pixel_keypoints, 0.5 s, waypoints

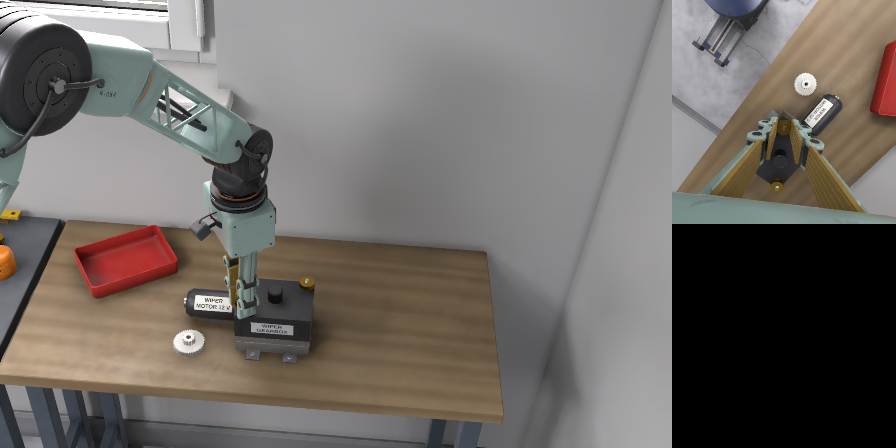R -169 136 1534, -5 75 65, -46 -60 65, 26. Camera 1237, 5 -76 -65

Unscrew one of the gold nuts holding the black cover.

R404538500416624500397597500
